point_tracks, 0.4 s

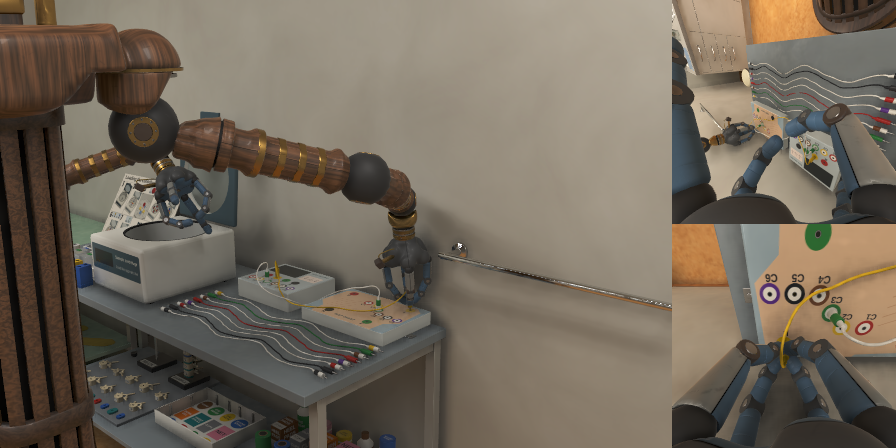R 201 202 1983, 11 94 33, -3 -33 94, 5, tips 0 -10 178, 12 0 178, -1 14 179, -13 1 178. L -395 -7 2034, 52 80 -30, -84 54 -4, 12, tips 0 16 163, 146 0 158, 0 -16 163, -146 0 157. Base. Camera 755, -1 -97 -24
0: (404.9, 256.5, 1.944)
1: (408.8, 298.7, 1.972)
2: (407.6, 294.8, 1.995)
3: (0.000, -0.010, 0.178)
4: (0.012, 0.000, 0.178)
5: (-0.001, 0.014, 0.179)
6: (-0.013, 0.001, 0.178)
10: (175.3, 187.2, 2.071)
11: (189.8, 223.7, 2.034)
12: (199.6, 217.5, 2.035)
13: (0.000, 0.016, 0.163)
14: (0.146, 0.000, 0.158)
15: (0.000, -0.016, 0.163)
16: (-0.146, 0.000, 0.157)
base: (0.000, 0.000, 0.000)

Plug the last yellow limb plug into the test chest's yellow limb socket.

0: (404.5, 263.4, 1.947)
1: (408.2, 305.1, 1.978)
2: (407.3, 301.9, 1.997)
3: (0.000, 0.027, 0.148)
4: (-0.037, 0.000, 0.131)
5: (0.000, -0.037, 0.131)
6: (0.036, 0.000, 0.131)
10: (175.2, 187.2, 2.071)
11: (189.7, 223.5, 2.034)
12: (199.4, 217.5, 2.035)
13: (0.000, 0.015, 0.163)
14: (0.146, 0.000, 0.157)
16: (-0.146, 0.000, 0.158)
